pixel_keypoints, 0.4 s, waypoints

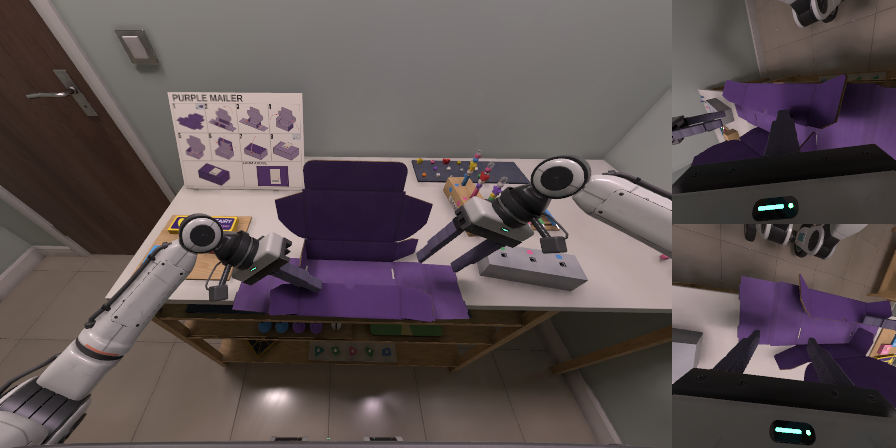R 235 83 542, -40 60 69, -91 -28 -29, 88. L -47 137 542, 70 47 54, -72 47 52, 0. Base. Head 0 48. Camera 1327, 0 -67 -74

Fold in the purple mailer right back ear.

R638471645600520589591512625 L434560507474594510481588504 B500500500 E499500
